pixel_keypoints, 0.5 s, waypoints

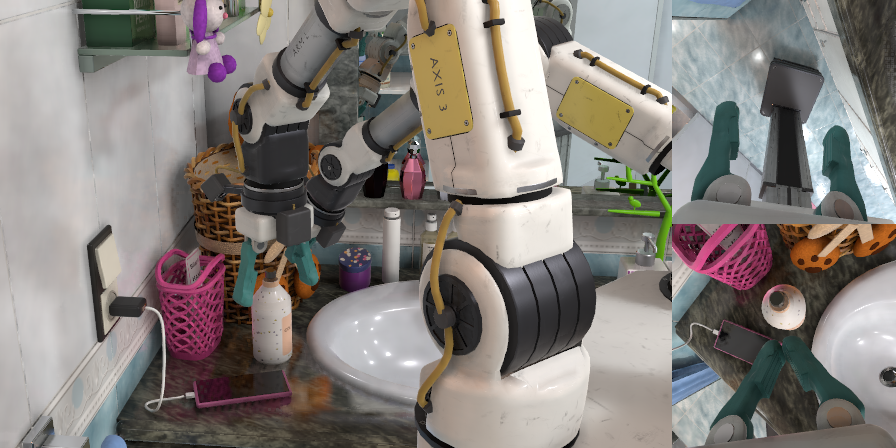R -60 43 1299, -39 67 63, 66 -26 70, 0. L -66 66 933, 0 94 35, 78 -22 59, 72. Camera 703, 0 -94 -35

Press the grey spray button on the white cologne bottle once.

R486462505450543504461537507 L437433500
